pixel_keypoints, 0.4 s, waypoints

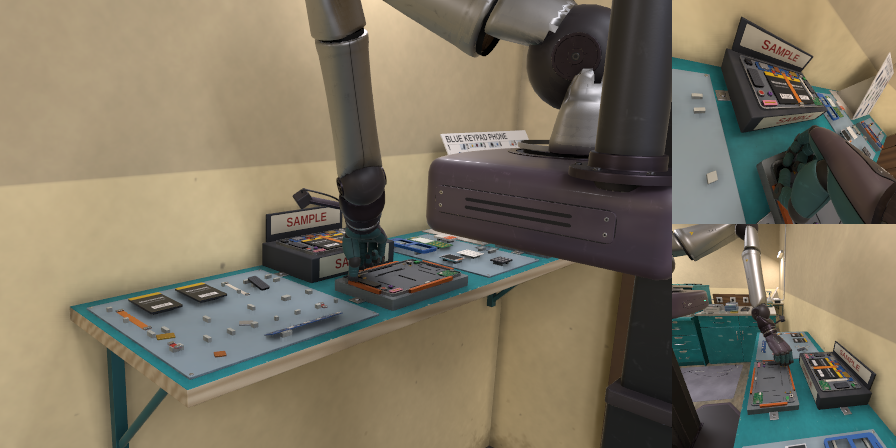R 34 107 1126, -3 97 23, 12 -22 97, 0, tips 18 37 102, 19 56 105, 6 43 74, -10 40 66, -21 39 59. Base. Camera 355, 3 -98 -21

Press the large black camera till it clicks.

R519489501517585497519579502t504523489i504479488m500500495r500500495l501501496 B500500500
